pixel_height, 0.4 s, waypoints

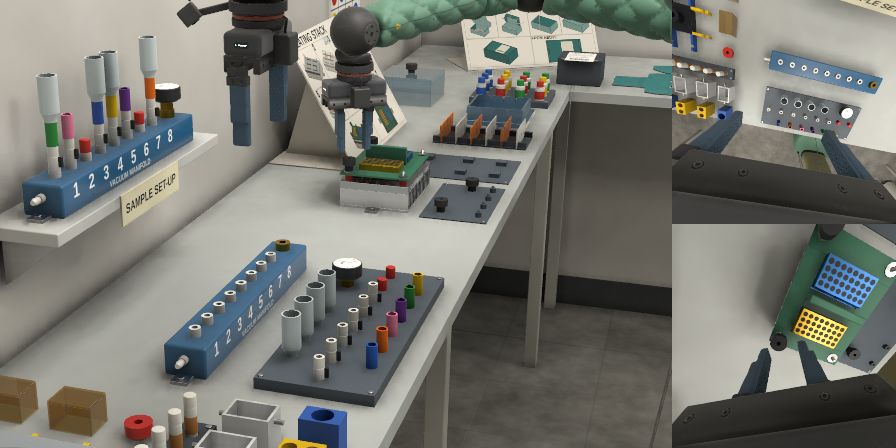R 34 560 2001, 0 100 0, 95 0 32, 38. L -92 349 1339, 0 100 0, 31 0 95, 110. Base. Camera 678, 0 34 94, 100 0 0

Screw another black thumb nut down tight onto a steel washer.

R382142123500471500500 L260122329500500500500 B500500500
